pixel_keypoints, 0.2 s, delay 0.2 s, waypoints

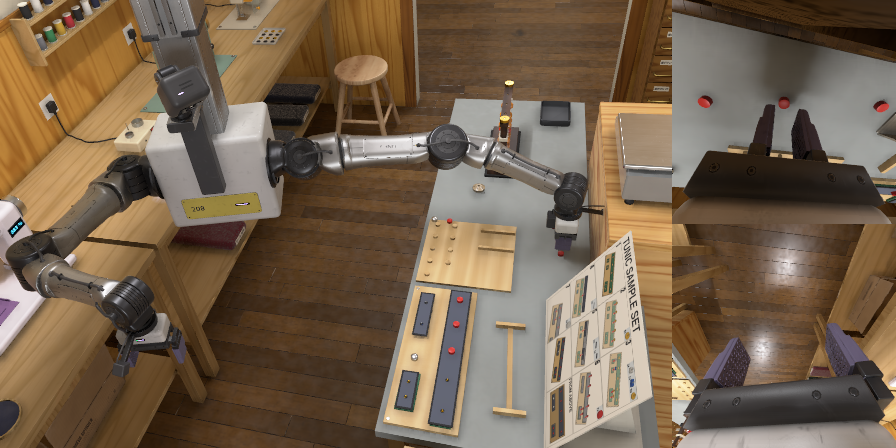R -377 275 1280, 12 74 66, -99 10 8, 94. L 608 47 1632, 13 74 66, -26 67 -70, 24. Base. Camera 1243, -12 -74 -66

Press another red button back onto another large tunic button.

R302639500 L730479505723537505724520504 B500500500
